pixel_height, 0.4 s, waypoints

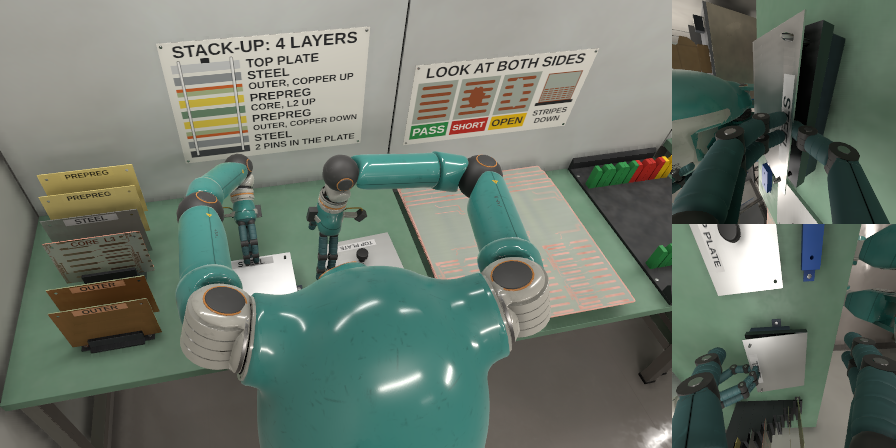R -11 930 741, -18 98 -3, 21 1 -98, 126, tips 0 -75 146, 12 74 147, -12 74 147. L -180 1043 796, 18 58 -79, -14 81 56, 1, tips 0 12 147, 12 -5 146, -12 -6 146. Base. Camera 1115, 2 75 66, 100 -3 0

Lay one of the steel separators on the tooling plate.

R318248185i500500500m500500500 L250255074505500502513t500505498i500491500m500492500 B500500500
